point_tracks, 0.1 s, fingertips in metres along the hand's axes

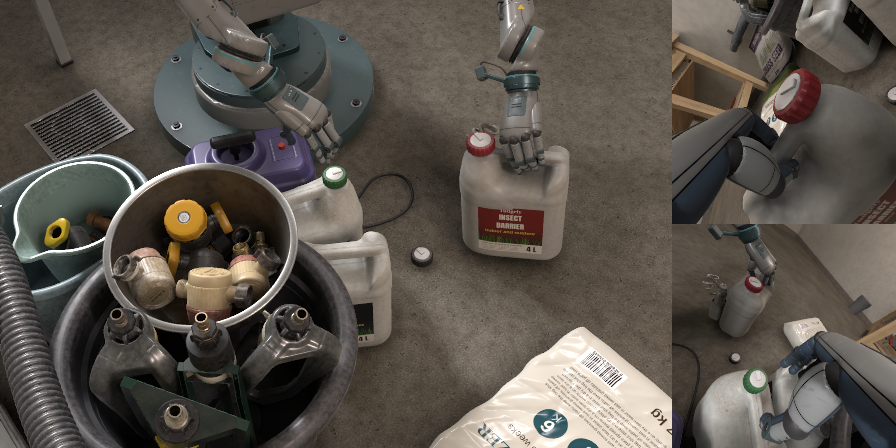R -43 -142 1502, 5 63 77, 92 26 -28, 63, tips 15 8 122, 21 87 123, 4 87 123, -13 87 119, -28 88 105. L 350 -113 1590, 34 77 53, 39 -63 67, 1, tips 21 -41 119, 19 -61 122, 4 -54 122, -12 -59 119, -28 -63 107. Camera 1410, -5 -64 -77
0: (305.5, 92.2, 1.409)
1: (289.5, 137.5, 1.513)
2: (332.6, 148.7, 1.490)
3 thumb: (0.015, 0.008, 0.122)
4 index: (0.021, 0.087, 0.123)
5 middle: (0.004, 0.087, 0.123)
6 ring: (-0.013, 0.087, 0.119)
7 little: (-0.028, 0.088, 0.105)
10: (506.4, 108.8, 1.526)
11: (522.9, 159.5, 1.597)
12: (520.2, 166.2, 1.582)
13 thumb: (0.021, -0.041, 0.119)
14 index: (0.019, -0.061, 0.122)
15 middle: (0.004, -0.054, 0.122)
16 ring: (-0.012, -0.059, 0.119)
17 little: (-0.028, -0.063, 0.107)

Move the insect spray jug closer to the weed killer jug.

0: (304.8, 91.1, 1.409)
1: (289.0, 136.7, 1.513)
2: (332.1, 147.7, 1.489)
3 thumb: (0.015, 0.009, 0.122)
7 little: (-0.028, 0.087, 0.105)
10: (490.9, 96.8, 1.525)
11: (508.0, 148.5, 1.596)
12: (505.3, 154.6, 1.582)
13 thumb: (0.022, -0.075, 0.097)
14 index: (0.020, -0.040, 0.114)
15 middle: (0.005, -0.045, 0.116)
16 ring: (-0.012, -0.055, 0.118)
17 little: (-0.027, -0.063, 0.107)
